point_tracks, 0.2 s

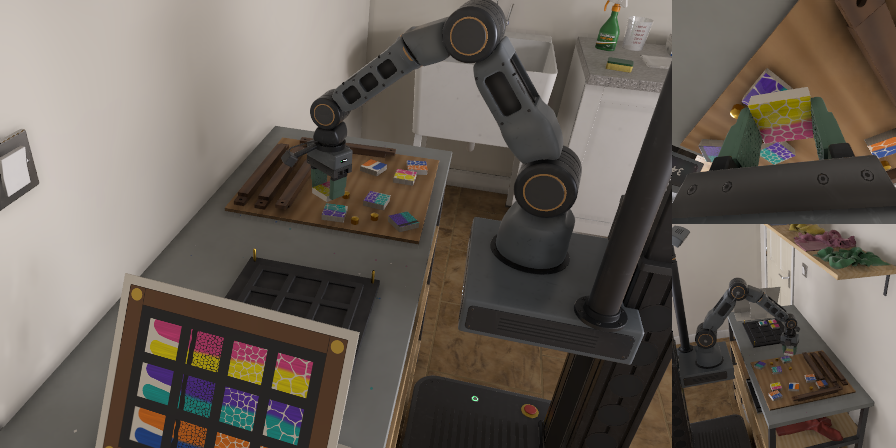R -18 -84 1350, -4 84 54, -66 -43 62, 51. Base. Camera 737, 4 -84 -54
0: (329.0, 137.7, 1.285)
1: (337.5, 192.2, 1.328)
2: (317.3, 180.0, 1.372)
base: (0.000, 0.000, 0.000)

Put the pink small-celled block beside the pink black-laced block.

0: (322.0, 144.4, 1.253)
1: (332.0, 197.8, 1.304)
2: (309.5, 189.6, 1.331)
